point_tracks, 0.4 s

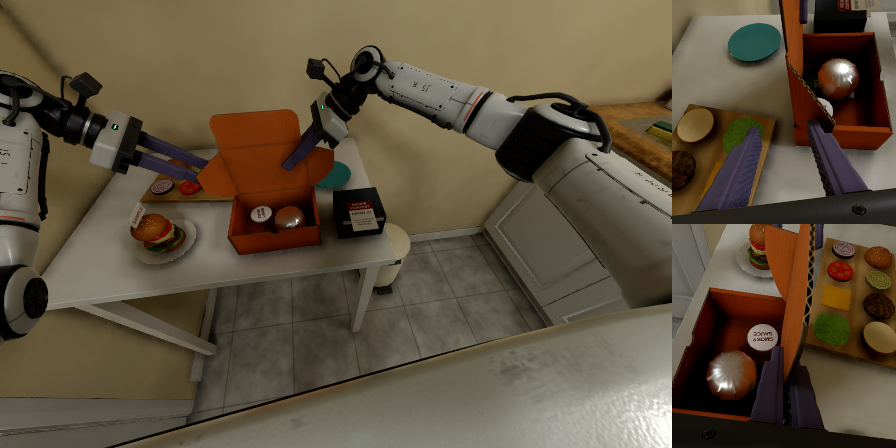R -115 -146 540, -70 53 48, -16 -77 62, 3. L -313 -123 520, 66 24 72, 36 73 -57, 50. Base. Head -13 52. Camera 1353, 0 -62 -78
0: (320.3, 125.6, 0.482)
1: (287.3, 165.2, 0.534)
2: (287.1, 159.5, 0.547)
10: (132.9, 145.0, 0.434)
11: (200.4, 179.5, 0.500)
12: (199.9, 161.4, 0.541)
base: (0.000, 0.000, 0.000)
head: (-0.226, 0.901)

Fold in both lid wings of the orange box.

0: (320.0, 125.6, 0.482)
1: (286.9, 164.7, 0.534)
2: (286.8, 159.6, 0.547)
10: (166.1, 138.9, 0.449)
11: (224.0, 178.6, 0.502)
12: (228.1, 159.7, 0.546)
base: (0.000, 0.000, -0.001)
head: (-0.224, 0.902)
